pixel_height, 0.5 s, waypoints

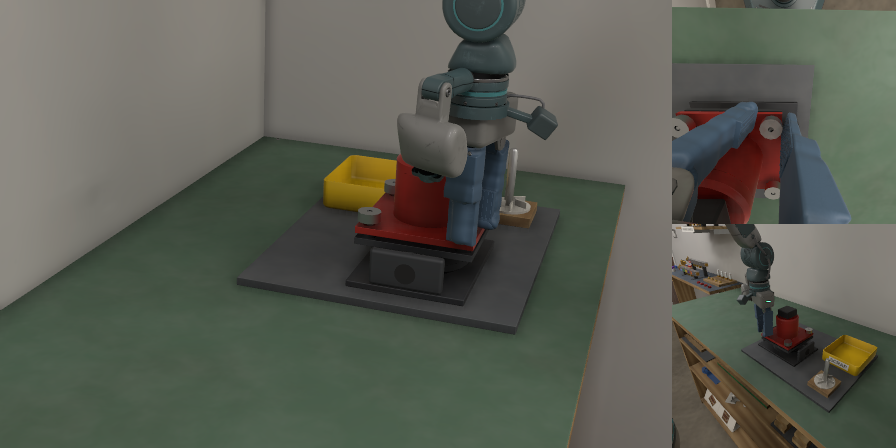R 155 400 1030, 0 100 0, -57 0 -82, 34. Camera 488, 1 36 93, 100 -4 0

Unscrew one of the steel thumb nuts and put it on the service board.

R451226088501619500500
